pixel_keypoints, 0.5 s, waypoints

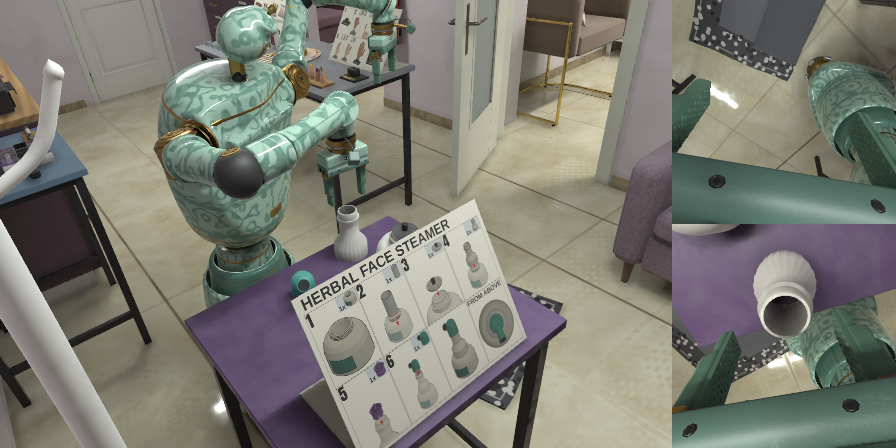R 25 -70 1221, 10 83 55, -85 35 -39, 74. L 152 -469 1594, 10 83 55, -44 53 -72, 110. Base. Camera 792, -10 -83 -55

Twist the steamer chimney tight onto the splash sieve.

R505396509526453509493472509 L546215500539284500555265500 B500500500
